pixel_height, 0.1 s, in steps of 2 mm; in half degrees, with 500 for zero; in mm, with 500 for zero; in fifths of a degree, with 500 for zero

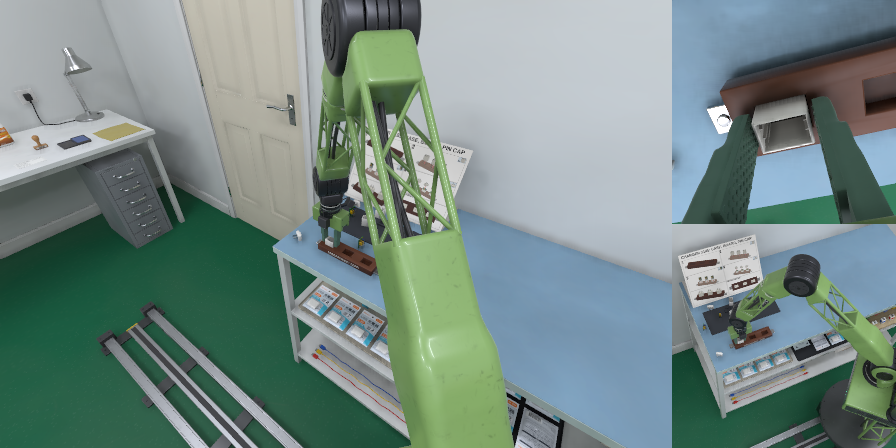R -17 698 766, 0 100 0, 81 0 -59, 38. Head -9 39. Camera 1525, 0 63 78, 100 0 0

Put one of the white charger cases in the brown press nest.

R330241414500500500510
